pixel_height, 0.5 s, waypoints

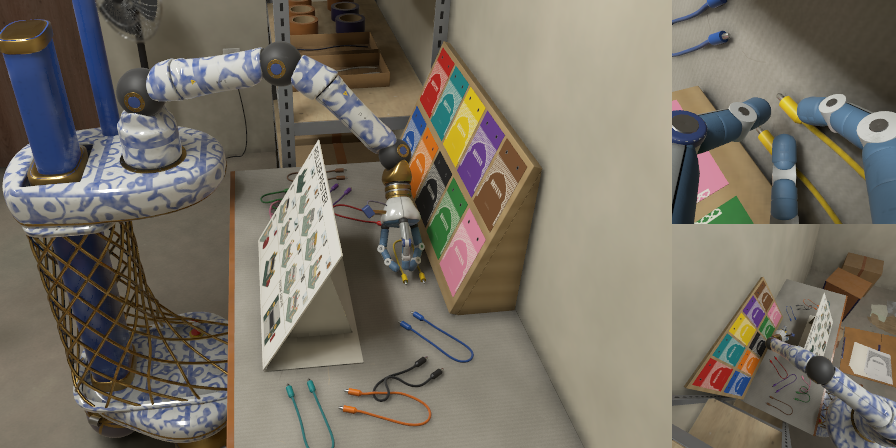R 145 930 1176, 6 71 -70, -7 71 70, 22, tips 0 -19 147, 17 9 147, -16 10 147. Base. Camera 963, 0 57 82, 100 1 0

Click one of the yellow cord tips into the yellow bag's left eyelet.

R403273015495498499499t500500500i500500500m500500500 B500500500
